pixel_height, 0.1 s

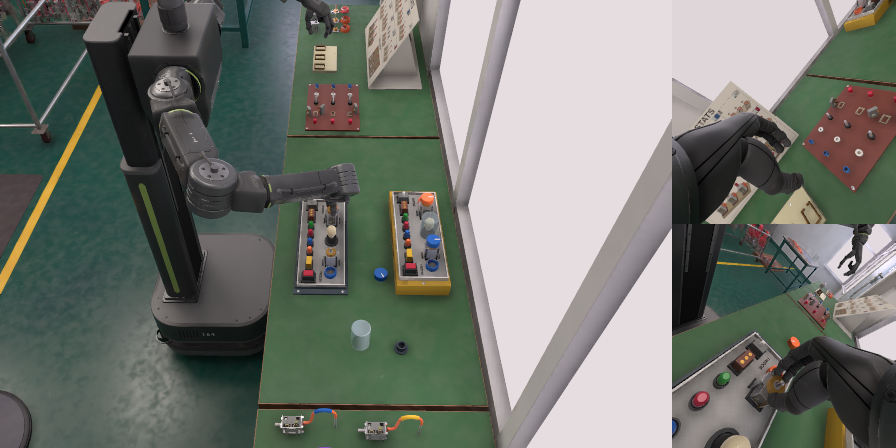R -3 1029 1008, 0 100 -1, -10 1 99, 21, tips 12 21 105, 21 54 106, 5 54 106, -8 34 56, -18 33 50. L -49 900 1656, 0 100 0, -96 0 26, 36, tips 13 -15 105, 20 -64 106, 6 -64 105, -9 -34 55, -18 -33 50. Base. Camera 1090, 0 74 68, 100 -1 0

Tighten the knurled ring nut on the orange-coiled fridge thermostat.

R331206062501555500484t501506499i499496499m500500499r500500499l500500498 L317031191500500500501t499501500r500500500l500500500 B500500500
